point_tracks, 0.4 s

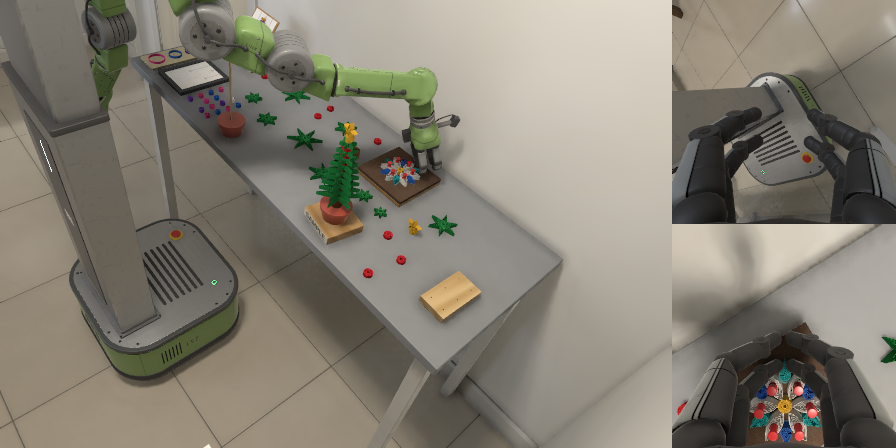R 240 -157 1296, 21 62 76, 18 74 -65, 3, tips 18 -10 147, 18 10 146, -18 10 147, -18 -9 147. L -761 -160 1535, -21 91 37, -13 -40 91, 50, tips 18 33 147, 18 -33 147, -18 -33 147, -18 33 147. Base. Camera 1630, 13 -67 -73
0: (422.5, 129.3, 1.205)
1: (424.4, 160.9, 1.304)
2: (427.1, 166.8, 1.289)
3: (0.018, -0.010, 0.147)
4: (0.018, 0.010, 0.146)
5: (-0.018, 0.010, 0.147)
6: (-0.018, -0.009, 0.147)
10: (93.3, 134.8, 1.490)
11: (96.0, 168.7, 1.567)
12: (88.7, 175.5, 1.503)
13: (0.018, 0.033, 0.147)
14: (0.018, -0.033, 0.147)
15: (-0.018, -0.033, 0.147)
16: (-0.018, 0.033, 0.147)
base: (0.000, 0.000, 0.000)

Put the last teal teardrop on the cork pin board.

0: (421.2, 129.4, 1.204)
1: (423.2, 161.1, 1.303)
2: (425.9, 166.9, 1.288)
4: (0.018, 0.009, 0.146)
5: (-0.018, 0.009, 0.146)
